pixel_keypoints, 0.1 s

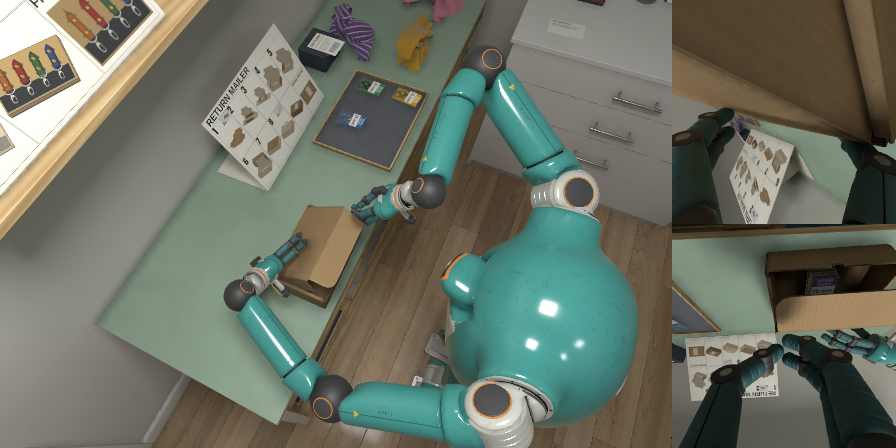R 61 -41 1083, -56 11 82, -42 82 -39, 0, tips 0 -9 145, 12 6 147, -12 5 146. L -134 78 1176, 35 -36 87, -65 58 50, 111, tips 0 65 145, 12 -62 147, -12 -64 147. Base. Camera 2032, -5 -43 -90

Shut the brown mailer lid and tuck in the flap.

R548495482518499483515508483t500502499i500498500m500498499 L429571500437559498463523502t500500501i500502500m500500500 B500500500
